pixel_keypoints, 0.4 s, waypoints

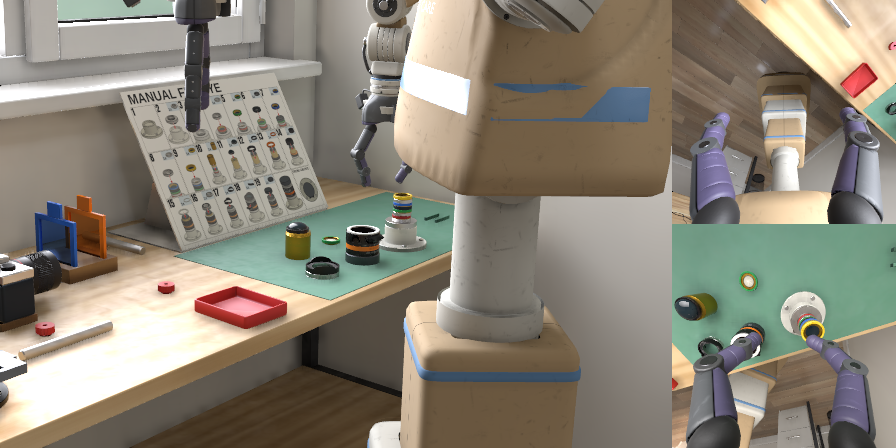R 84 -84 1887, -3 96 27, 86 -11 49, 53, tips 0 -35 146, 0 34 147. L -155 -131 1194, -3 96 26, -5 -26 96, 126, tips 0 75 146, 0 -74 147. Base. Camera 546, 3 -96 -26

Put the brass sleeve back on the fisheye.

R472343467454451462487441472t500500500i500500500 L360163500366311500356342500 B500500500
